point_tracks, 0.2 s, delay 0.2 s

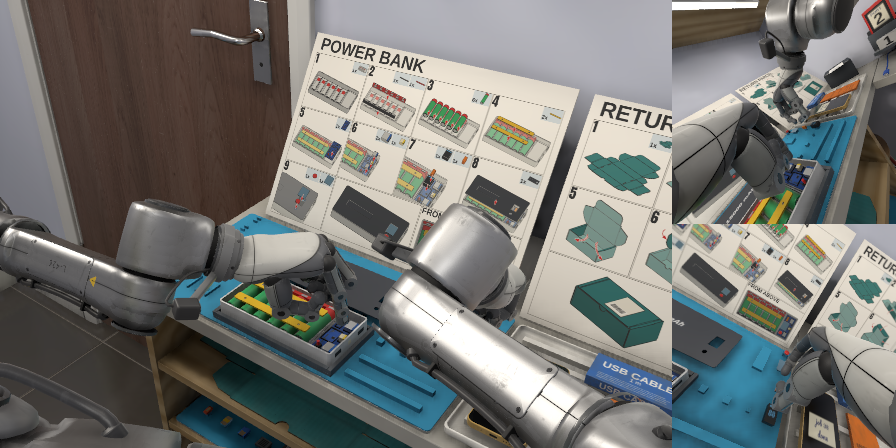R 157 129 850, -6 78 63, 61 -47 64, 2, tips 17 37 122, 19 64 124, 7 47 80, -11 43 71. L 3 110 851, 49 69 53, -85 50 15, 0, tips 22 -47 87, 19 -52 134, 6 -47 80, -11 -43 72. Base. Camera 604, 0 -85 -53
0: (485.8, 255.6, 0.774)
1: (461.5, 335.4, 0.843)
2: (470.6, 325.1, 0.857)
3: (0.017, 0.037, 0.122)
4: (0.019, 0.064, 0.124)
5: (0.007, 0.047, 0.080)
6: (-0.011, 0.043, 0.071)
10: (284.4, 247.8, 0.787)
11: (330.5, 318.7, 0.852)
12: (344.7, 310.7, 0.849)
13: (0.022, -0.047, 0.087)
14: (0.019, -0.052, 0.134)
15: (0.006, -0.047, 0.080)
16: (-0.011, -0.043, 0.072)
base: (0.000, 0.000, 0.000)

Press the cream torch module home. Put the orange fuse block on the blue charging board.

0: (484.2, 266.7, 0.782)
1: (460.2, 344.7, 0.850)
2: (469.9, 334.6, 0.864)
3: (0.017, 0.037, 0.123)
5: (0.007, 0.046, 0.080)
10: (284.5, 258.1, 0.794)
11: (330.2, 327.7, 0.859)
12: (344.3, 319.8, 0.856)
16: (-0.011, -0.043, 0.071)
base: (0.000, 0.000, 0.001)
